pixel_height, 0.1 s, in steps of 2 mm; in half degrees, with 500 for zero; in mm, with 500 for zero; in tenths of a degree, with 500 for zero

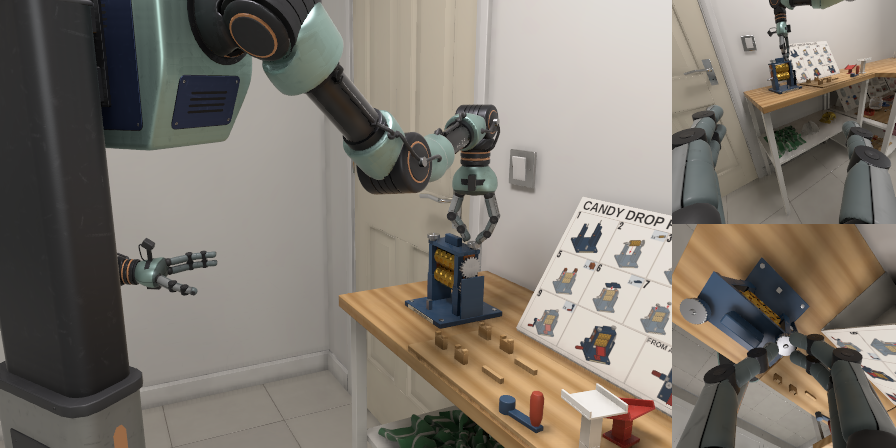R 284 305 1165, 2 100 0, 93 -1 -37, 11, tips 0 -15 145, 12 14 147, -12 14 147. L -315 408 1245, 100 2 -9, -10 19 -98, 126, tips 0 75 145, 12 -74 147, -12 -74 147. Base. Camera 1339, 0 23 97, 100 2 0

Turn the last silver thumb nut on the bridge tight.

R472236515500556501501t500500500i500501500m500500500 L200273465 B500500500
